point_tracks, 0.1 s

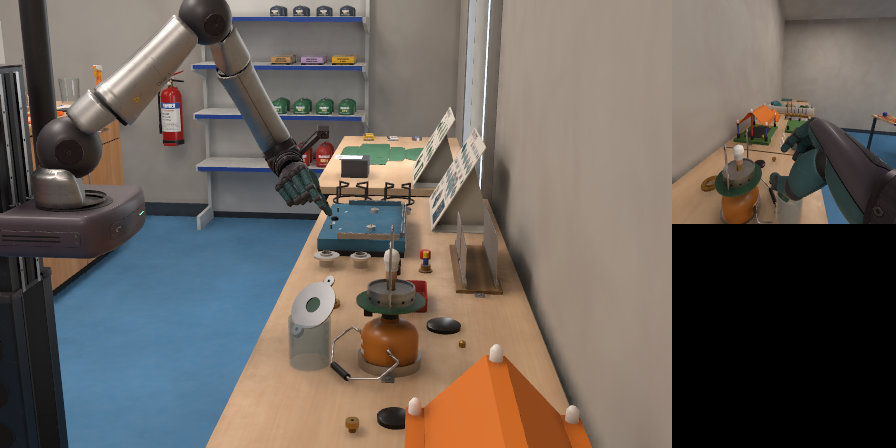R -24 -34 1465, 55 77 -33, -25 -22 -94, 21, tips 15 22 124, 15 72 126, 6 44 74, -10 40 66, -21 39 60. Base. Camera 632, 0 -96 -27
0: (290.1, 159.9, 1.504)
1: (325.2, 208.1, 1.484)
2: (319.7, 202.9, 1.445)
3: (0.015, 0.022, 0.124)
4: (0.015, 0.072, 0.126)
5: (0.006, 0.044, 0.074)
6: (-0.010, 0.040, 0.066)
7: (-0.021, 0.039, 0.060)
base: (0.000, 0.000, 0.000)

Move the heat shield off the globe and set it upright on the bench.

0: (303.4, 175.0, 1.548)
1: (325.7, 223.6, 1.498)
2: (316.5, 215.0, 1.465)
3: (0.015, 0.021, 0.124)
